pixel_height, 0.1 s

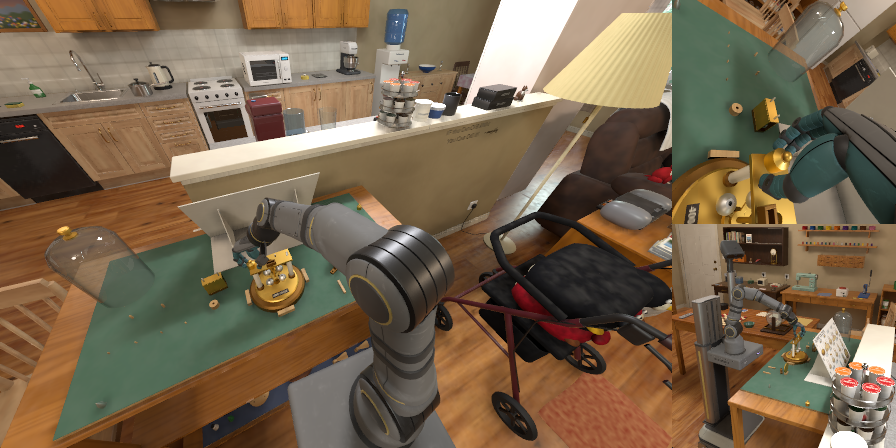R -228 497 373, 2 100 0, -97 2 24, 27, tips 13 20 104, 20 60 105, 5 60 105. Base. Camera 660, 0 68 73, 100 0 0

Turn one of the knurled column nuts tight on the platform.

R251263164499428502499t500500500i500499501m500500500
